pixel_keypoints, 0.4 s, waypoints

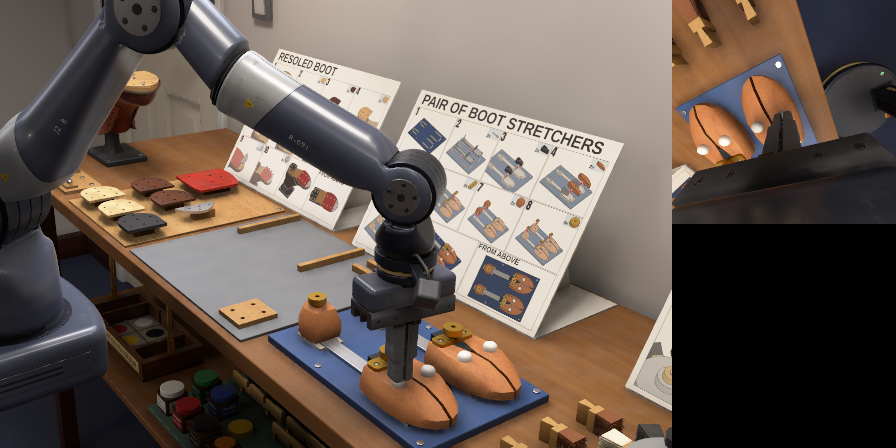R 75 169 990, -2 93 36, -89 15 -44, 2. Base. Camera 577, 2 -93 -36

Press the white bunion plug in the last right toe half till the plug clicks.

R567558496582692502545706490
